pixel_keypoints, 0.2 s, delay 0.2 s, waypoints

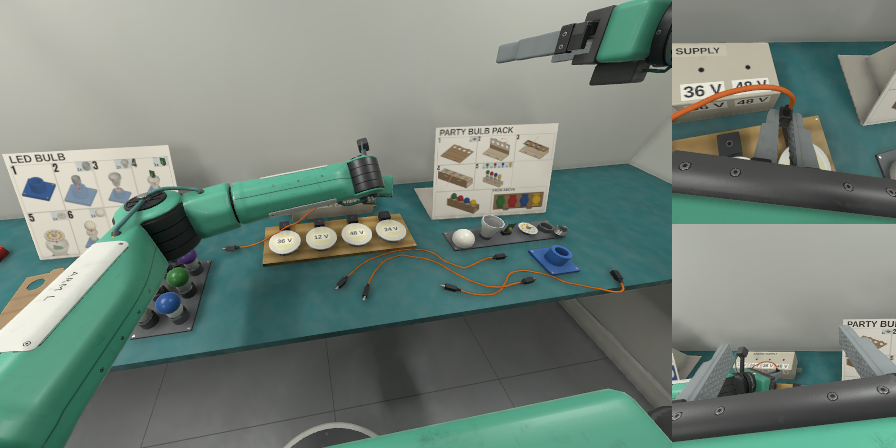R 282 -239 338, -39 -39 83, 92 -23 33, 110. L 107 -93 692, 24 0 97, 97 5 -24, 11. Base. Camera 540, 0 -73 -68

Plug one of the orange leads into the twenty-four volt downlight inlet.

R829208499666244499726243499 L546460550553465542546464539 B500500500
